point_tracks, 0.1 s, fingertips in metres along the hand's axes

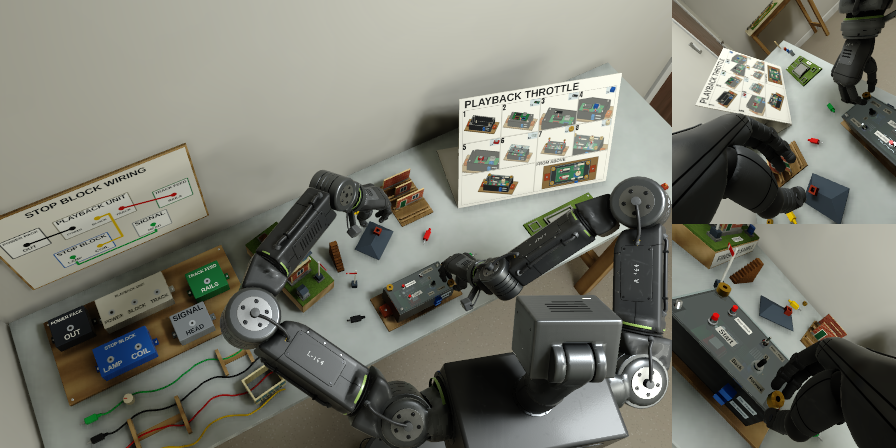R 269 135 1449, -1 49 87, -58 -71 40, 17, tips 12 24 104, 20 54 105, 5 53 104, -9 35 48, -18 34 44. L 80 -9 1351, -2 48 87, -87 41 -25, 24, tips 13 -21 104, 20 -57 105, 6 -57 105, -8 -33 56, -18 -33 50. Base. Camera 2256, 2 -49 -87
0: (459.7, 258.0, 1.344)
1: (455.5, 286.8, 1.441)
2: (445.2, 274.9, 1.456)
3 thumb: (0.012, 0.024, 0.104)
4 index: (0.020, 0.054, 0.105)
5 middle: (0.005, 0.053, 0.104)
6 ring: (-0.009, 0.035, 0.048)
7 little: (-0.018, 0.034, 0.044)
10: (375.9, 189.6, 1.247)
11: (362.9, 223.0, 1.346)
12: (380.1, 214.7, 1.357)
13 thumb: (0.013, -0.021, 0.104)
14 index: (0.020, -0.057, 0.105)
15 middle: (0.006, -0.057, 0.105)
16 ring: (-0.008, -0.033, 0.056)
17 little: (-0.018, -0.033, 0.050)
base: (0.000, 0.000, 0.000)

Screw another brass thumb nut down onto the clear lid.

0: (460.1, 258.8, 1.344)
1: (458.6, 283.9, 1.446)
2: (442.9, 279.0, 1.451)
3 thumb: (0.012, 0.024, 0.105)
5 middle: (0.005, 0.054, 0.105)
6 ring: (-0.009, 0.034, 0.053)
7 little: (-0.018, 0.033, 0.048)
10: (375.7, 189.7, 1.246)
11: (362.6, 223.1, 1.346)
12: (379.9, 214.8, 1.357)
15 middle: (0.006, -0.058, 0.105)
16 ring: (-0.008, -0.034, 0.055)
